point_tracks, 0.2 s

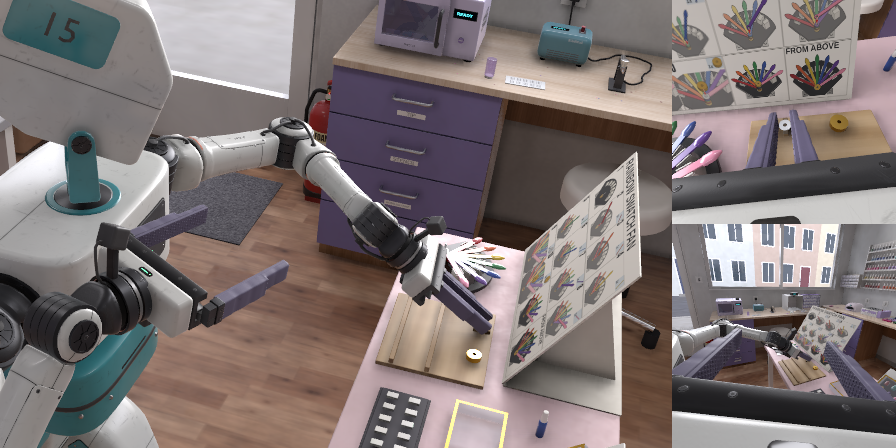R -123 24 1088, 61 -31 73, 76 49 -42, 128. L 255 168 1524, 73 65 21, -21 51 -84, 18. Base. Camera 963, 9 -84 -53
0: (163.5, 277.6, 1.000)
1: (194.4, 213.6, 1.119)
2: (279.9, 273.6, 1.057)
10: (432.8, 276.0, 1.498)
11: (481.1, 326.5, 1.508)
12: (482.5, 313.4, 1.540)
base: (0.000, 0.000, 0.000)

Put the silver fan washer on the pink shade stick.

10: (433.8, 269.9, 1.492)
11: (482.3, 319.5, 1.504)
12: (483.6, 308.6, 1.531)
